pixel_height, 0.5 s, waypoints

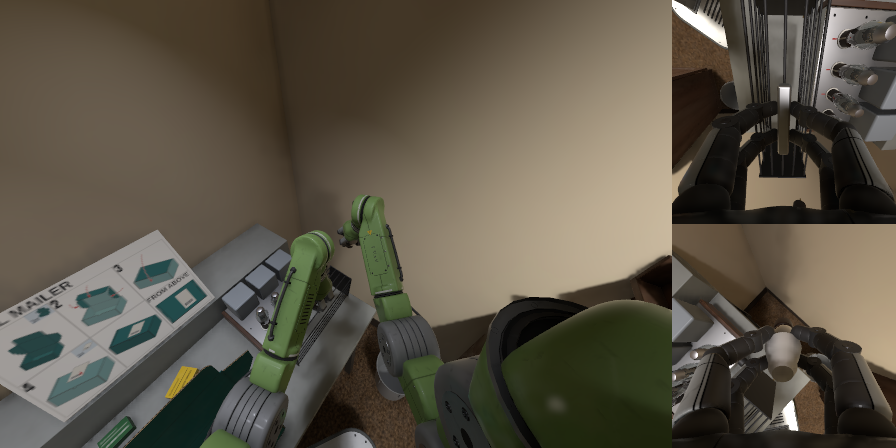R 60 583 565, -9 88 46, 99 2 16, 17, tips 19 -17 145, 18 16 145, -18 16 145, -18 -18 145. L -62 619 348, -5 99 10, -82 -9 57, 7, tips 19 11 146, 18 -12 146, -18 -12 146, -18 11 146. Base. Camera 872, 0 67 74, 100 0 0

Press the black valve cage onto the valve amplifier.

R351238290500500500485t499523488i504466480m504466481r504536479 L294271337511500510493t500471482i500541471m500541471r500460472 B500500500
